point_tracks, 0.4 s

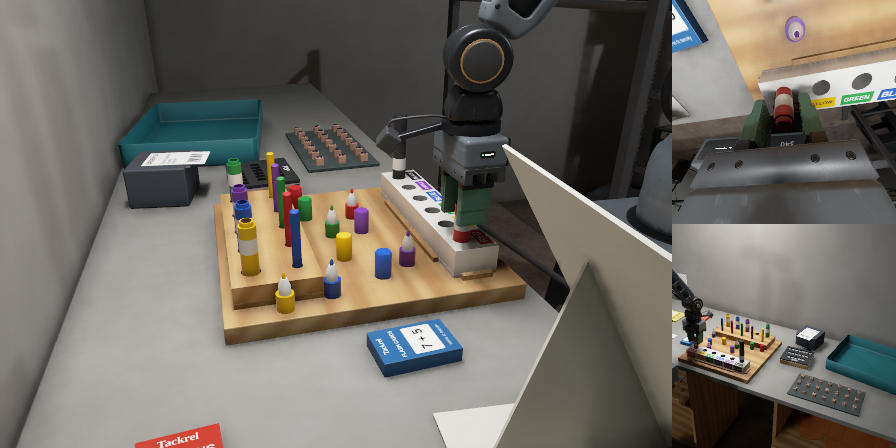R 164 -20 701, 2 91 41, -23 -40 89, 36. Base. Camera 386, -2 -91 -42
0: (470.5, 115.1, 0.652)
1: (472.6, 216.1, 0.676)
2: (453.6, 199.7, 0.726)
base: (0.000, 0.000, 0.000)

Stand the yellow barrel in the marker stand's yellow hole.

0: (451.1, 84.1, 0.630)
1: (454.0, 189.6, 0.655)
2: (435.7, 174.6, 0.705)
